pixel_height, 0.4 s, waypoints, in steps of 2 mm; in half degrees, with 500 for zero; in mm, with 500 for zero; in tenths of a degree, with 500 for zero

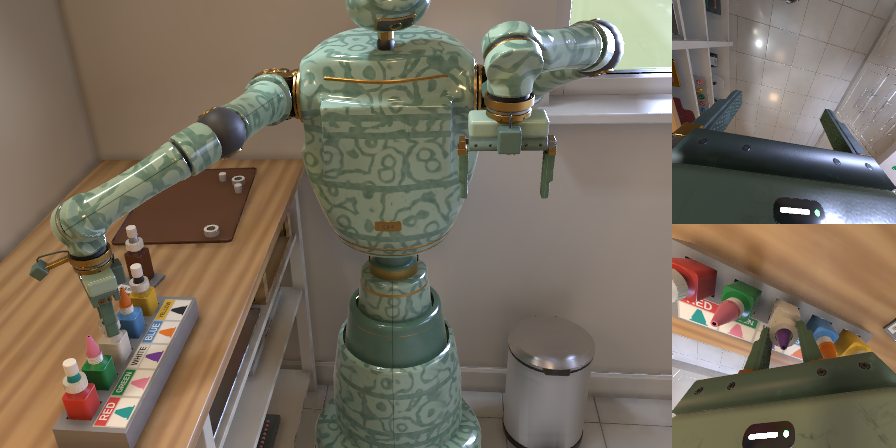R -450 748 1019, 1 100 -1, -50 1 87, 34. L 226 506 982, 0 100 0, 99 0 -12, 110. Base. Camera 1746, -3 49 87, 100 6 0

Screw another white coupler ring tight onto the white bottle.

R108322498500558500495 L503188620 B500500500
